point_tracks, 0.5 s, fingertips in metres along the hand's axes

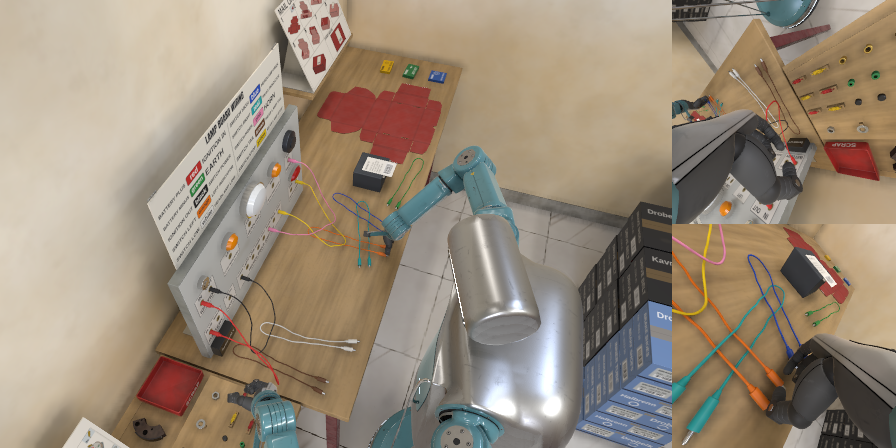R 177 80 1655, -3 75 66, 17 -65 74, 12, tips 17 28 107, 17 66 108, 6 44 74. L -229 390 1135, -85 -3 52, -52 2 -85, 12, tips 18 -28 106, 18 -66 107, 7 -44 74. Base. Camera 1329, 0 -64 -77
0: (390.6, 220.0, 1.575)
1: (386.5, 249.6, 1.643)
2: (387.4, 243.2, 1.667)
3 thumb: (0.017, 0.028, 0.107)
4 index: (0.017, 0.066, 0.108)
5 middle: (0.006, 0.044, 0.074)
10: (277.6, 401.2, 1.072)
11: (232.4, 391.7, 1.121)
12: (241.9, 387.5, 1.148)
13 thumb: (0.018, -0.028, 0.106)
14 index: (0.018, -0.066, 0.107)
15 middle: (0.007, -0.044, 0.074)
base: (0.000, 0.000, 0.000)

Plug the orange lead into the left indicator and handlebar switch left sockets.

0: (390.1, 222.4, 1.583)
1: (386.0, 251.6, 1.651)
2: (386.9, 245.1, 1.675)
5 middle: (0.006, 0.044, 0.073)
10: (277.6, 401.2, 1.071)
11: (232.3, 391.7, 1.120)
12: (241.9, 387.5, 1.148)
13 thumb: (0.017, -0.027, 0.106)
